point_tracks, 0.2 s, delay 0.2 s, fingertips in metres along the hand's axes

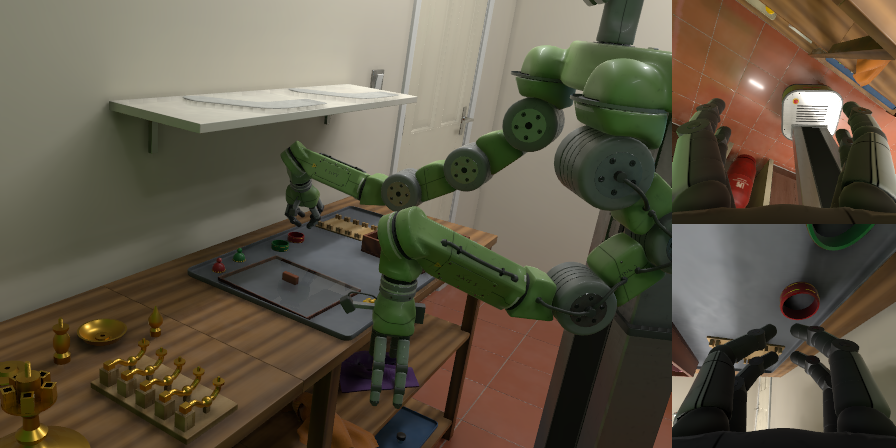R -89 -14 1805, 4 62 78, -97 -17 19, 14, tips 18 -15 147, 18 15 147, -18 15 146, -18 -15 147. L 83 253 1046, -11 94 33, 4 -32 95, 126, tips 18 74 147, 18 -74 147, -18 -74 147, -18 74 147. Base. Camera 657, 11 -94 -33
0: (301.3, 191.2, 1.712)
1: (310.2, 219.3, 1.802)
2: (299.0, 217.3, 1.809)
3 thumb: (0.018, -0.015, 0.147)
4 index: (0.018, 0.015, 0.147)
5 middle: (-0.018, 0.015, 0.146)
6 ring: (-0.018, -0.015, 0.147)
10: (393.6, 308.8, 1.007)
11: (382.6, 349.6, 1.115)
12: (385.4, 397.1, 0.977)
13 thumb: (0.018, 0.074, 0.147)
14 index: (0.018, -0.074, 0.147)
15 middle: (-0.018, -0.074, 0.147)
16 ring: (-0.018, 0.074, 0.147)
base: (0.000, 0.000, 0.000)

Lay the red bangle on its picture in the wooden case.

0: (301.1, 202.0, 1.721)
1: (309.0, 229.4, 1.812)
2: (299.1, 227.5, 1.817)
3 thumb: (0.018, -0.011, 0.147)
4 index: (0.018, 0.012, 0.147)
5 middle: (-0.018, 0.013, 0.146)
6 ring: (-0.018, -0.012, 0.147)
10: (393.8, 308.8, 1.007)
11: (382.7, 349.5, 1.116)
12: (385.5, 397.1, 0.977)
